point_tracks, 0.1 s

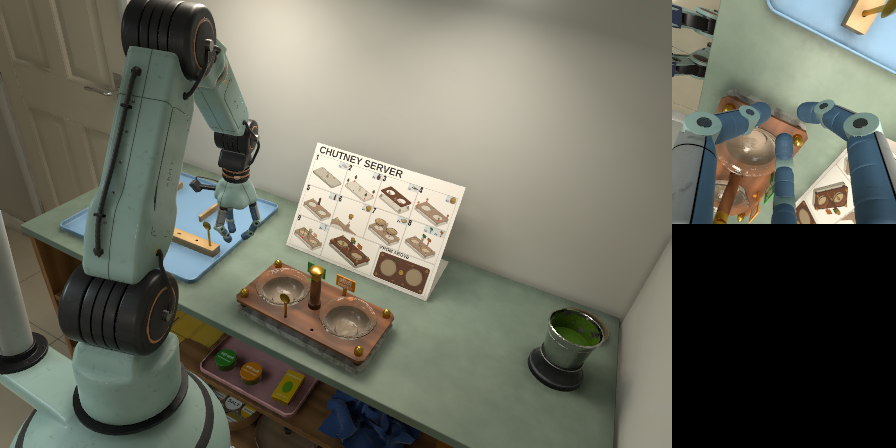R -239 21 1142, -13 83 54, 53 -40 74, 28, tips 0 -22 146, 19 11 146, -19 11 147. Base. Camera 831, 7 -82 -56
0: (234.8, 187.9, 1.077)
1: (227.0, 236.2, 1.124)
2: (241.0, 227.8, 1.159)
3: (0.000, -0.022, 0.146)
4: (0.019, 0.011, 0.146)
5: (-0.019, 0.011, 0.147)
base: (0.000, 0.000, 0.000)

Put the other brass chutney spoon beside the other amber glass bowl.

0: (221.0, 179.2, 1.110)
1: (215.3, 226.7, 1.157)
2: (228.7, 218.2, 1.193)
